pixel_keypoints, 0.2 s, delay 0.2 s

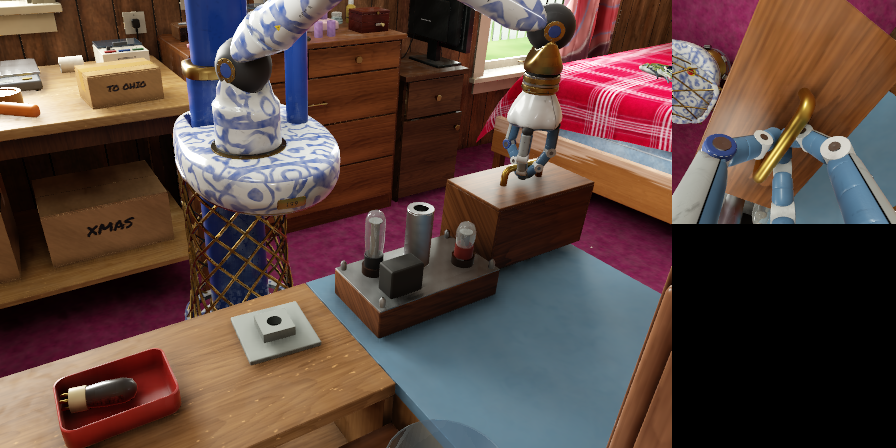R 344 -95 1019, -1 87 48, 50 42 -76, 0, tips 0 -10 144, 6 1 145, -4 0 146. Base. Camera 563, 1 -88 -48

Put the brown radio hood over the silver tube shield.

R705259459680356475704369447t500523485i470485471m533482468 B500500500
